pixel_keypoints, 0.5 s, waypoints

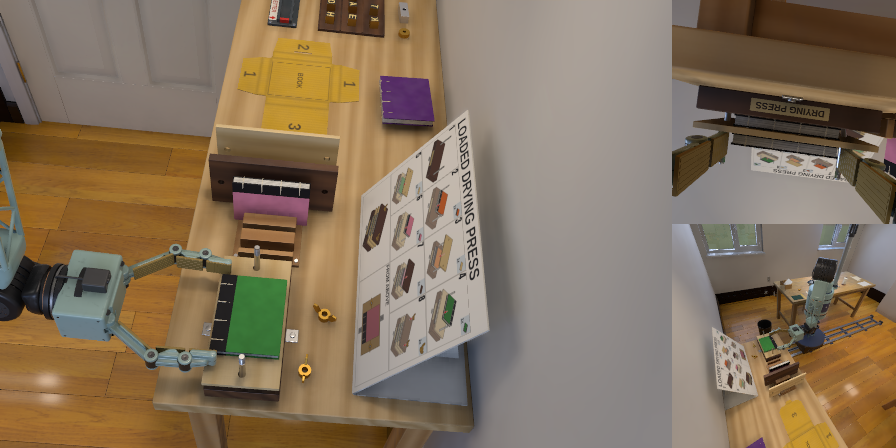R -190 140 1026, 99 13 11, 4 -80 60, 154. Base. Camera 995, 10 -59 -80

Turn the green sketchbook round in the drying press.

R290595481352694486377547480 B500500500
